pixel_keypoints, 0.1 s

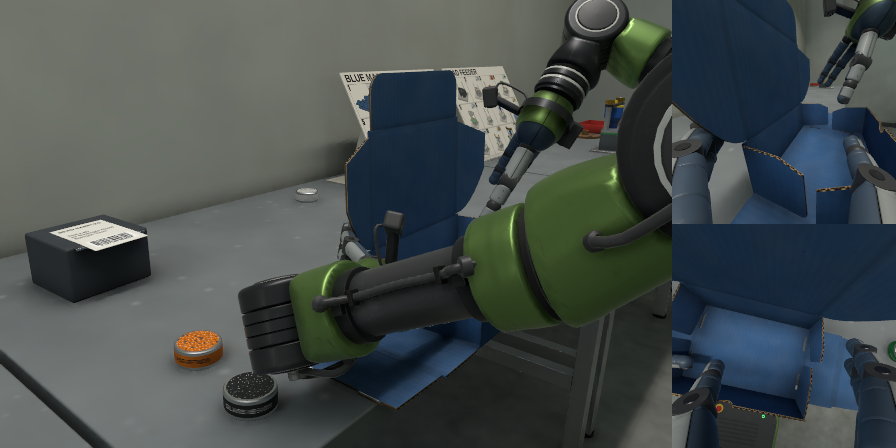R 219 -38 758, -35 78 52, 39 -38 84, 126, tips 0 -75 146, 12 74 147, -12 74 147. L 83 34 669, 26 -30 92, 96 21 -20, 126, tips 0 75 146, 12 -74 147, -12 -74 146. Base. Camera 317, 1 -95 -30

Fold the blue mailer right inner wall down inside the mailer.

R741339508682480515673404510t500500500i500499500m500500500 L551615506628572506511525501t500498500i500500500m500500500 B500500500
